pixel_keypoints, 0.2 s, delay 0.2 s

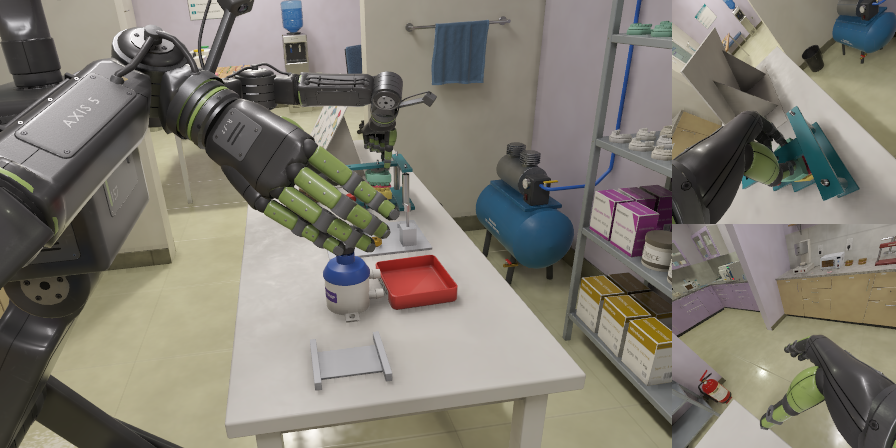R 18 -28 474, 74 45 50, 36 36 -86, 96, tips 15 -12 123, 21 106 124, 4 106 125, -13 107 122, -28 104 102. L 126 -156 1280, 5 92 40, 10 39 -91, 11, tips 15 -29 124, 15 -66 125, 7 -45 63, -10 -42 56, -22 -42 50. Base. Camera 497, -6 -91 -41

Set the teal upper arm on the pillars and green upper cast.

R413351500496428500545485500t500500500i500500500r500500500 L548341502550412506547409498t503473489i504527489m500500500r500500501l500500500 B500500500
